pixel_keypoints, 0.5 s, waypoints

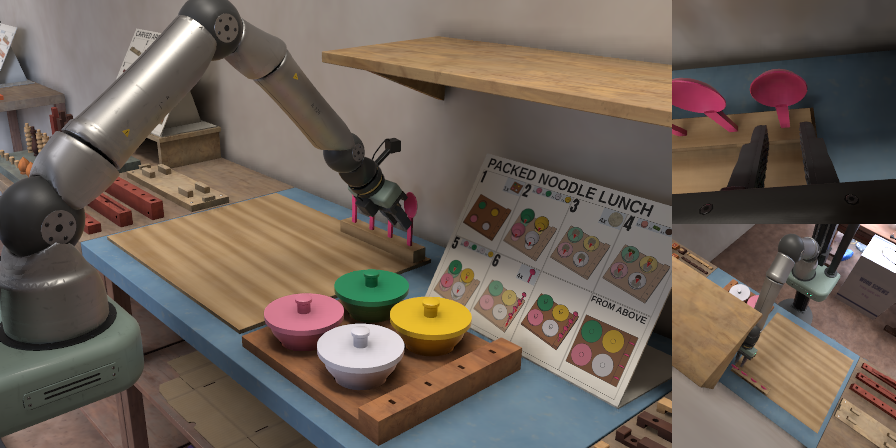R 130 -7 1548, 52 57 64, 62 27 -74, 26. Base. Camera 650, -2 -93 -36

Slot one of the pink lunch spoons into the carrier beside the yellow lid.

R545460518565506517580515517 B500500500
